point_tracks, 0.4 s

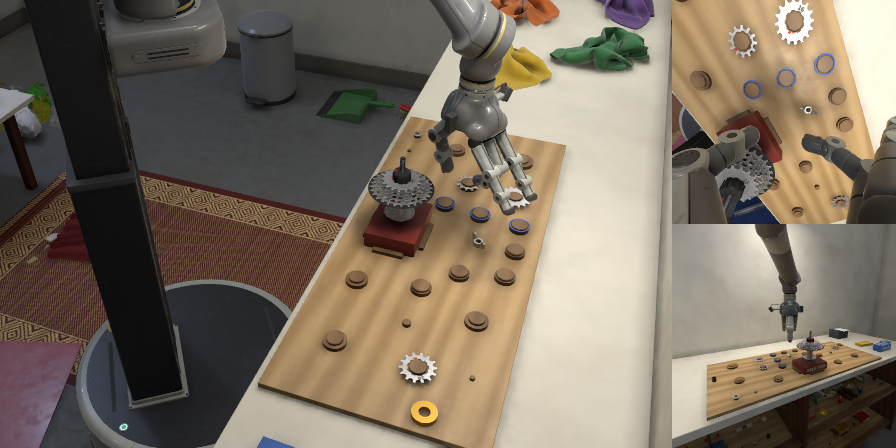R 238 -90 1330, 1 77 64, 64 49 -59, 51, tips 0 -43 170, 30 125 157, 0 31 160, -30 125 157. Base. Camera 924, -1 -77 -64
0: (471.2, 118.4, 1.253)
1: (449.5, 165.9, 1.351)
2: (478.4, 183.1, 1.309)
3: (0.000, -0.043, 0.170)
4: (0.030, 0.125, 0.157)
5: (0.000, 0.031, 0.160)
6: (-0.030, 0.125, 0.157)
base: (0.000, 0.000, 0.000)

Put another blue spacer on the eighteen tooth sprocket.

0: (491.7, 126.9, 1.265)
1: (470.7, 174.2, 1.361)
2: (496.7, 189.8, 1.323)
3: (0.000, -0.039, 0.162)
4: (0.030, 0.124, 0.157)
5: (0.000, 0.031, 0.159)
6: (-0.030, 0.124, 0.157)
